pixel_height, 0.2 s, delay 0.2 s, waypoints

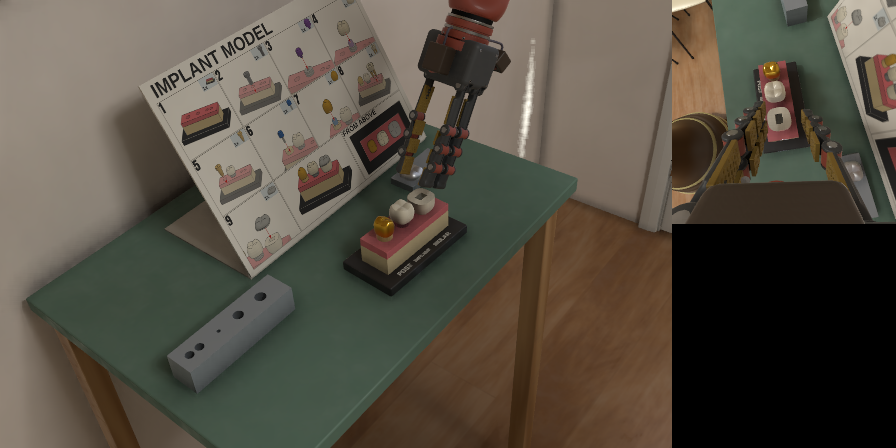R 60 631 877, -37 84 -39, -63 8 77, 44. Camera 747, -6 64 77, 100 9 0

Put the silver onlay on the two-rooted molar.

R417160107500529480500
